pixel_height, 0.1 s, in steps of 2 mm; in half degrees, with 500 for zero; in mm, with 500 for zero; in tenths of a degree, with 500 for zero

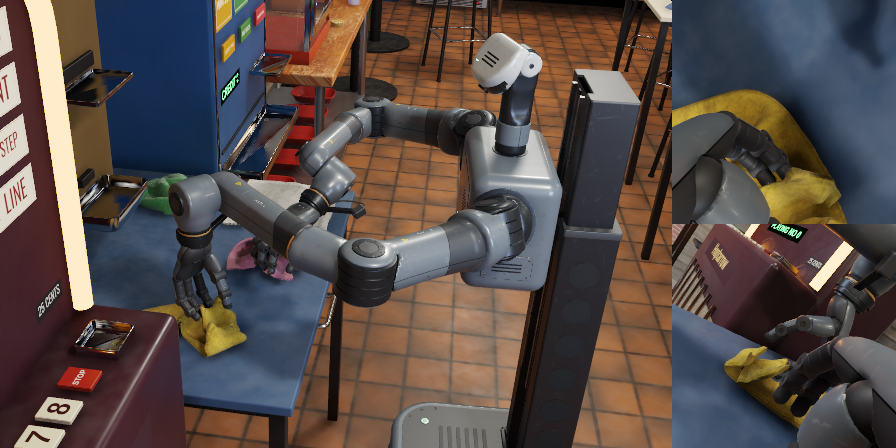R -84 870 1396, -29 90 -31, -62 -43 -66, 48, tips 17 14 123, 26 79 125, 6 79 124, -16 80 121. L -194 875 1260, 46 79 -39, 62 -61 -50, 48, tips 17 -16 123, 26 -78 125, 6 -84 125, -15 -77 121. Base. Camera 1705, 2 48 88, 100 -3 0

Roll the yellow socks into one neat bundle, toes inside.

R279265418500500500501t500500500i500500501m500500500r500500500 L217300421511500512497t500500500m500506500r500501500 B500500500
